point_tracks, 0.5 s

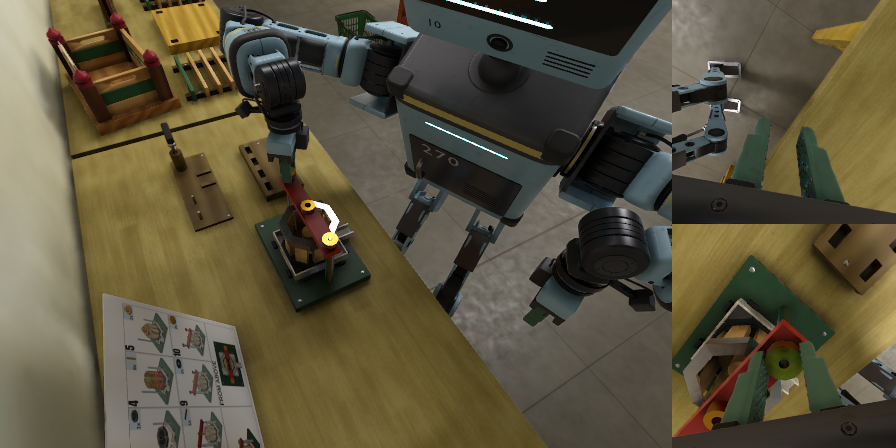R -102 -114 793, -3 62 79, 13 -78 61, 28. L 346 152 634, -3 61 79, -68 56 -46, 24. Base. Camera 1566, 3 -61 -79
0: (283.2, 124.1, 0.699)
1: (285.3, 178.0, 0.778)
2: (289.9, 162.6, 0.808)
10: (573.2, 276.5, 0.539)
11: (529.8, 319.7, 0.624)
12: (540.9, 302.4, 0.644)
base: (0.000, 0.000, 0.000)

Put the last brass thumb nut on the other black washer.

0: (283.5, 125.1, 0.700)
1: (284.8, 173.6, 0.789)
2: (291.2, 168.6, 0.799)
10: (573.2, 276.6, 0.539)
11: (529.8, 319.8, 0.624)
12: (540.9, 302.5, 0.644)
